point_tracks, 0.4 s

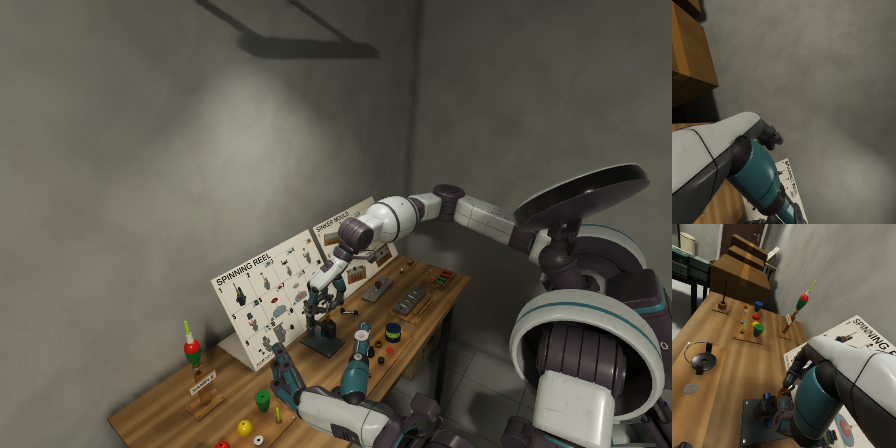R -29 264 1063, 3 93 36, -90 18 -39, 6, tips 24 39 133, 27 74 135, 9 55 79. L -23 194 566, -14 -51 85, 96 -28 -1, 119, tips 21 14 152, 30 -130 154, 6 -130 154. Base. Camera 817, -3 -91 -41
0: (323.7, 275.0, 1.021)
1: (329.2, 308.5, 1.068)
2: (321.5, 310.8, 1.058)
3: (0.024, 0.039, 0.133)
4: (0.027, 0.074, 0.135)
5: (0.009, 0.055, 0.079)
10: (330.9, 414.5, 0.464)
11: (362.2, 330.3, 0.565)
12: (280.1, 354.2, 0.566)
13: (0.021, 0.014, 0.152)
14: (0.030, -0.130, 0.154)
15: (0.006, -0.130, 0.154)
base: (0.000, 0.000, 0.000)

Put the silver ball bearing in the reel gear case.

0: (324.1, 281.2, 1.029)
1: (328.6, 314.5, 1.076)
2: (322.7, 316.3, 1.068)
3: (0.025, 0.043, 0.131)
4: (0.028, 0.070, 0.133)
5: (0.009, 0.055, 0.080)
10: (330.9, 414.6, 0.464)
11: (362.3, 330.3, 0.565)
12: (280.2, 354.2, 0.566)
13: (0.021, 0.013, 0.152)
